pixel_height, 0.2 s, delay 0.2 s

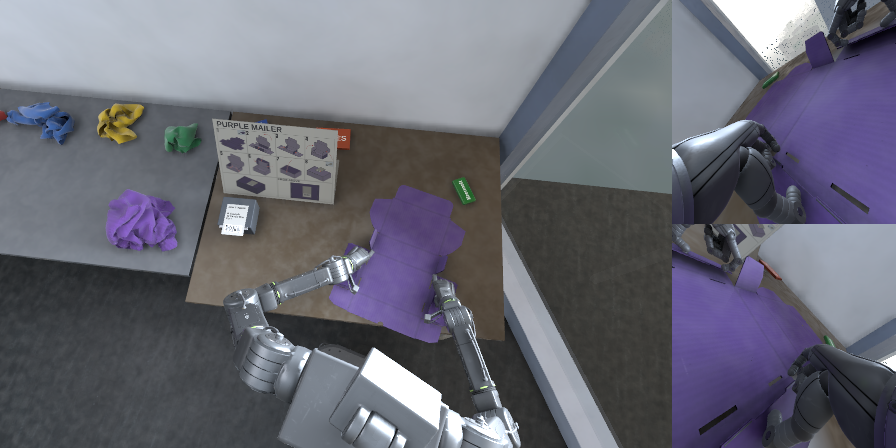R 326 1350 261, -1 99 11, -6 -11 99, 31, tips 13 10 91, 13 69 91, 5 37 63, -8 34 56, -18 33 50. L 82 1350 361, 8 99 7, -73 10 -68, 31, tips 13 -9 91, 13 -69 91, 5 -37 62, -8 -34 56, -18 -33 50. Base. Camera 1374, -1 94 35, 100 1 0

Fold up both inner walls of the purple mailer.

R433291083500499500501t501498499i500499500m500500500r500501499l500500500 L364261087500505501503t502503500i500499501m500500500l500500499 B500500500
